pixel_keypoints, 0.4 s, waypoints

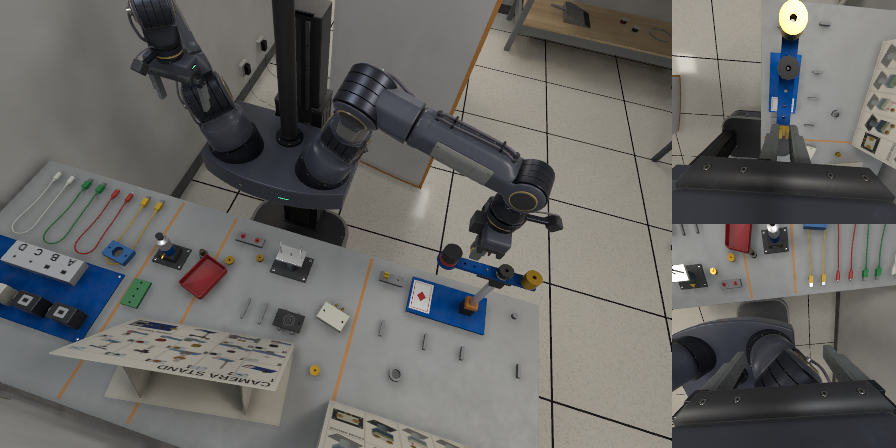R -379 -311 928, -7 53 84, -95 -29 10, 110. L 302 57 802, -7 54 84, -30 79 -53, 14. Base. Camera 1002, 7 -53 -85

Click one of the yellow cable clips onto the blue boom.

R333248500372323500325303500 L661498509636549511637534506 B500500500
